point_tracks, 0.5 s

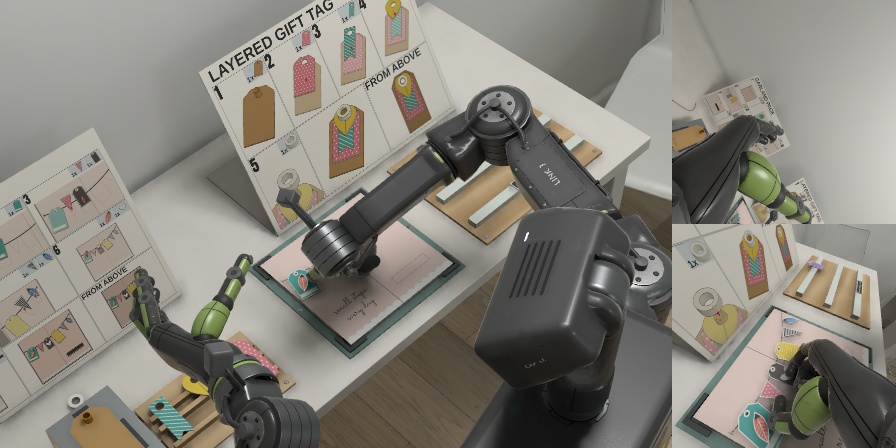R -10 67 1763, -33 48 81, 68 -47 56, 15, tips 18 25 106, 18 68 105, 6 44 74, -10 40 66, -22 39 60. L -153 53 1196, 3 -79 61, 95 -17 -28, 96, tips 15 12 123, 21 -106 124, 4 -106 125, -13 -107 122, -28 -104 102. Base. Camera 1389, -5 -65 -76
0: (354.8, 229.5, 1.666)
1: (320.6, 271.3, 1.753)
2: (336.0, 260.2, 1.773)
3: (0.018, 0.025, 0.106)
4: (0.018, 0.068, 0.105)
5: (0.006, 0.044, 0.074)
6: (-0.010, 0.040, 0.066)
7: (-0.022, 0.039, 0.060)
10: (178.4, 370.4, 1.124)
11: (241.8, 263.5, 1.180)
12: (142.9, 280.8, 1.212)
13: (0.015, 0.012, 0.123)
14: (0.021, -0.106, 0.124)
15: (0.004, -0.106, 0.125)
16: (-0.013, -0.107, 0.122)
17: (-0.028, -0.104, 0.102)
base: (0.000, 0.000, 0.000)

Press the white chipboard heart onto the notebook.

0: (361.5, 218.1, 1.655)
1: (326.4, 261.3, 1.742)
2: (342.2, 250.2, 1.762)
3: (0.017, 0.026, 0.106)
4: (0.017, 0.069, 0.109)
10: (177.1, 369.9, 1.125)
11: (240.5, 263.1, 1.182)
12: (141.8, 280.4, 1.214)
